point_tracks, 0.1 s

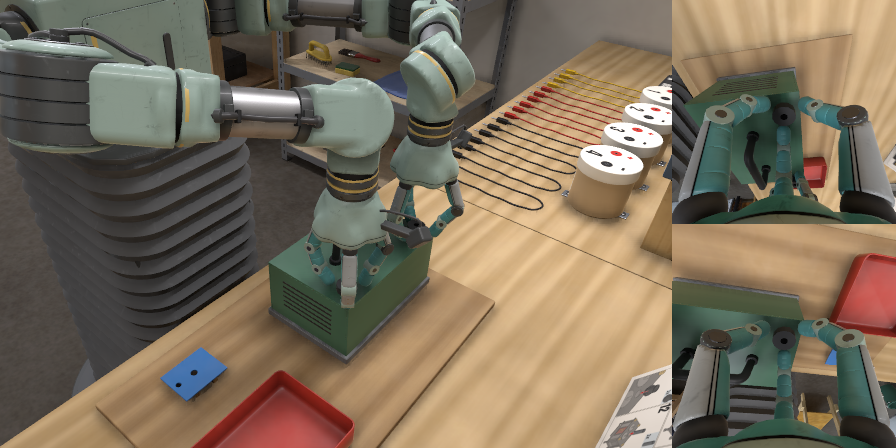R 15 78 716, -2 80 60, -87 28 -40, 38, tips 0 -27 147, 24 13 146, -23 14 147. L 122 1 825, -2 80 60, 96 19 -22, 38, tips 0 27 147, 23 -13 147, -23 -14 147. Base. Camera 632, 2 -80 -60
0: (349.8, 208.1, 0.644)
1: (364.9, 275.4, 0.728)
2: (326.9, 289.4, 0.705)
3: (0.000, -0.027, 0.147)
4: (0.024, 0.013, 0.146)
5: (-0.023, 0.014, 0.147)
10: (424.9, 154.5, 0.753)
11: (434.4, 227.2, 0.819)
12: (396.8, 220.1, 0.831)
13: (0.000, 0.027, 0.147)
14: (0.023, -0.013, 0.147)
15: (-0.023, -0.014, 0.147)
base: (0.000, 0.000, 0.000)

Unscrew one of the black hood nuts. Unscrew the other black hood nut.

0: (349.5, 208.2, 0.644)
1: (368.0, 284.5, 0.714)
2: (324.5, 280.6, 0.718)
3: (0.000, -0.027, 0.146)
4: (0.024, 0.013, 0.147)
5: (-0.023, 0.013, 0.146)
10: (424.8, 154.3, 0.754)
11: (429.1, 232.9, 0.807)
12: (402.0, 214.5, 0.843)
13: (0.000, 0.028, 0.146)
